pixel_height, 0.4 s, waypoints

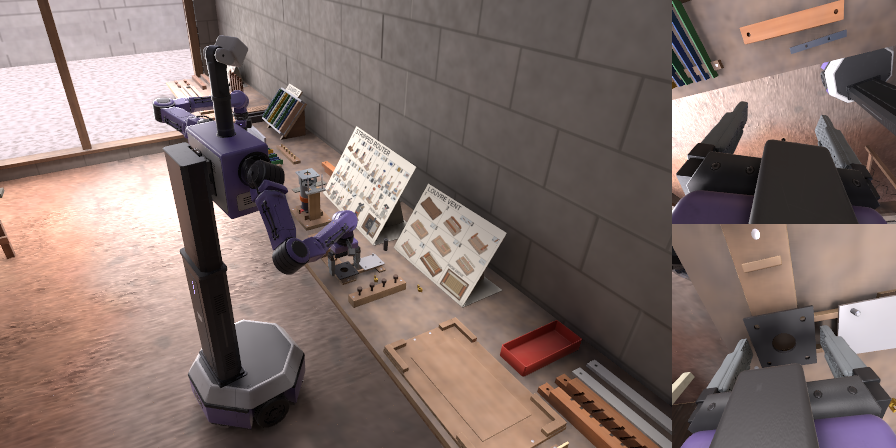R 22 1099 1462, 0 100 0, 89 0 45, 94. L -452 870 2167, 0 100 0, 5 0 -100, 94. Base. Camera 1131, 0 52 85, 100 1 0

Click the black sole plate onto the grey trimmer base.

R343267033499500500477 B500500500
